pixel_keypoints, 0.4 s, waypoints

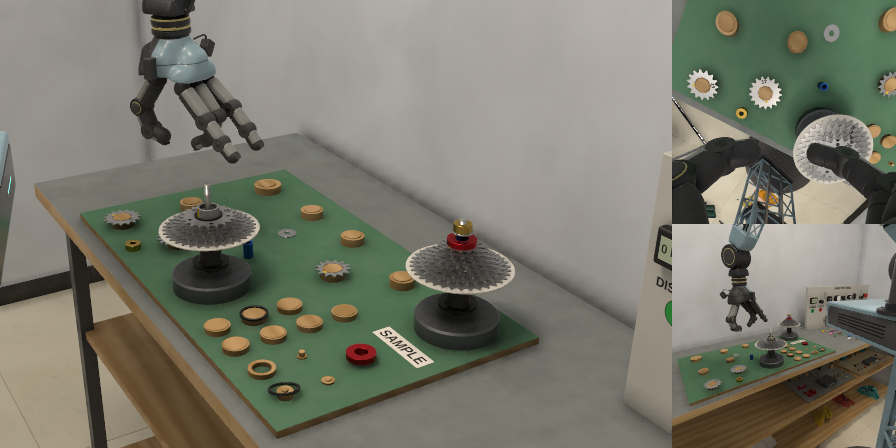R -247 -127 1533, 2 92 40, 87 18 -46, 45, tips 0 -35 158, 30 124 157, 0 33 160, -30 122 159. Camera 740, 1 -91 -42

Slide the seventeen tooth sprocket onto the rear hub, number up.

R333324541320427535360429548t500500500i500500500m500500501r500503497
